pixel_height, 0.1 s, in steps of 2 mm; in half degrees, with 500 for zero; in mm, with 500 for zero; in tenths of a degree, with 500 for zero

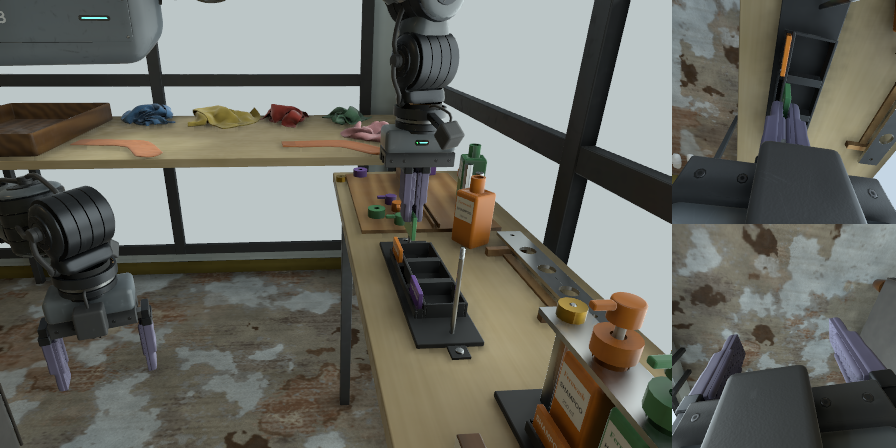R -297 413 470, 0 100 0, -93 0 -37, 94. L 112 246 613, 0 100 0, 100 0 7, 5. Base. Camera 1163, 0 40 92, 100 -1 0

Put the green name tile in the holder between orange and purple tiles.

R108365375500500500500 L408236442499500500495 B500500500
